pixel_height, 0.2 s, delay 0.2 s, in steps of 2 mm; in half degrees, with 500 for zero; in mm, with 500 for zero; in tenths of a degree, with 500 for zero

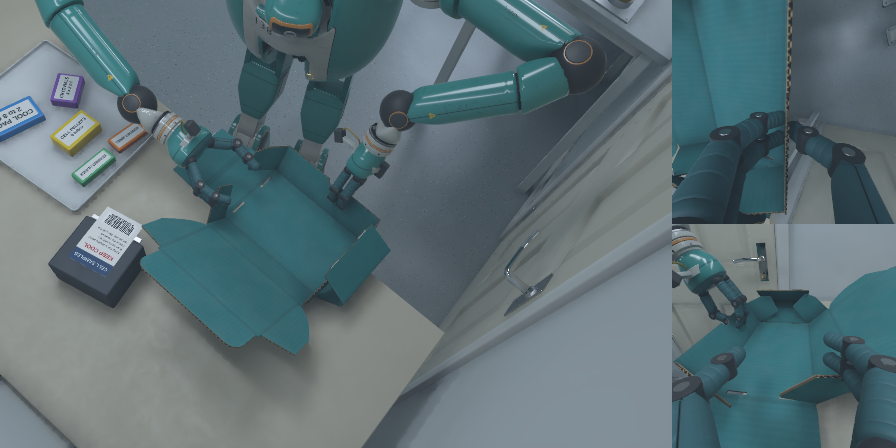R -16 1021 558, 83 19 -52, -53 -2 -85, 80, tips 0 -49 145, 12 48 147, -12 49 146. L 190 1065 561, -29 90 -32, 61 43 67, 0, tips 0 10 145, 12 -5 145, -12 -4 146. Base. Camera 1963, 15 89 42, 99 -17 0

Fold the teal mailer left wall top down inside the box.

R238181469500500499499t500501500i500500500m500497501 L340198449500500500500t500480490i500516491m500516491
